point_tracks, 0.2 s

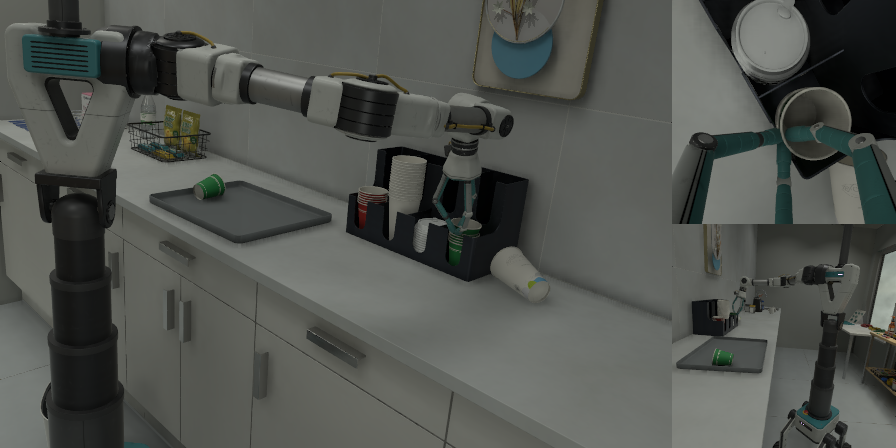R 286 13 1548, 1 86 51, 96 13 -24, 0, tips 0 -6 199, 7 4 199, -5 3 199. Base. Camera 1486, 8 -95 -31
0: (459.8, 183.2, 1.488)
1: (451.2, 227.8, 1.551)
2: (459.8, 228.8, 1.546)
3: (0.000, -0.006, 0.199)
4: (0.007, 0.004, 0.199)
5: (-0.005, 0.003, 0.199)
base: (0.000, 0.000, 0.000)

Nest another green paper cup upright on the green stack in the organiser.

0: (459.6, 184.3, 1.488)
1: (451.1, 228.8, 1.551)
2: (459.6, 229.9, 1.546)
3: (0.000, -0.007, 0.199)
5: (-0.005, 0.004, 0.199)
